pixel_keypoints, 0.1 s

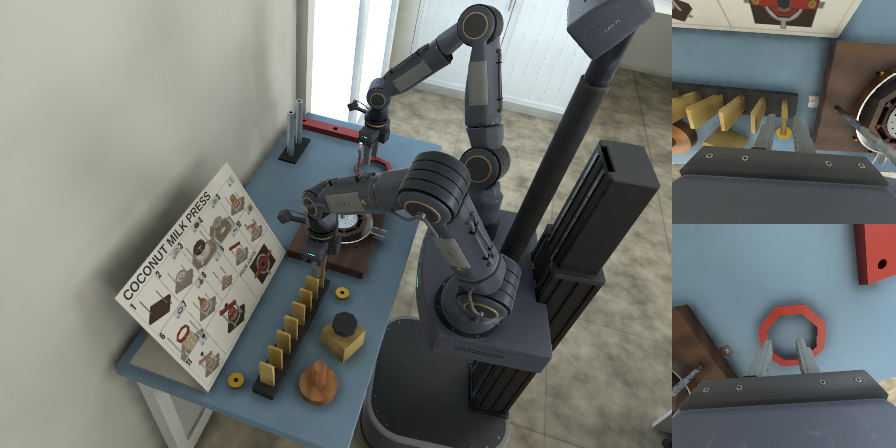R 108 -209 1522, -7 69 72, 56 -57 60, 34. L -41 104 1174, -7 70 72, 35 -65 67, 24. Base. Camera 1005, 7 -70 -72

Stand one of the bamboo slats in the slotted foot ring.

R538350500528406498539391502 L484512500484558493481568507 B500500500
